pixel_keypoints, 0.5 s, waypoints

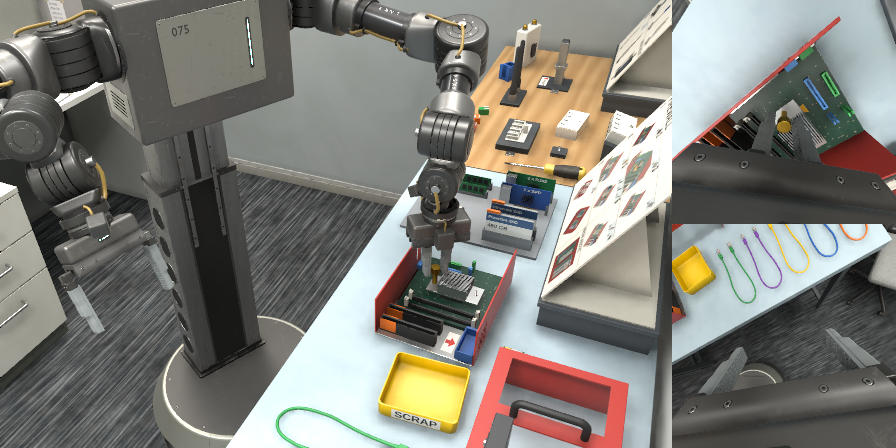R -301 115 930, 38 89 26, -66 45 -60, 110. L 194 85 1230, 3 81 58, 98 -14 13, 24. Base. Camera 857, -3 -81 -58

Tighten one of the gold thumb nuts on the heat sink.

R258508500 L601488500602557506594570494 B500500500
